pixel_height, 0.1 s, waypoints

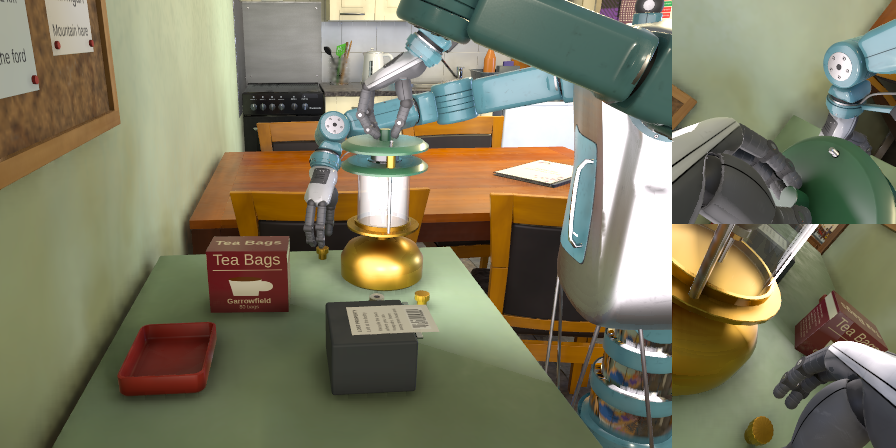R -27 391 1075, 1 100 0, -32 0 -95, 52, tips 15 13 124, 24 80 125, 7 80 125. L 87 164 993, 0 100 0, 99 0 -17, 16, tips 16 -30 124, 24 -61 125, 7 -61 125. Base. Camera 441, 0 32 95, 100 0 0

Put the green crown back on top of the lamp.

R322235050500500500499t500500500i500500500m500500500 L385116302500499500521t499512500i500486500m500486500 B500500500
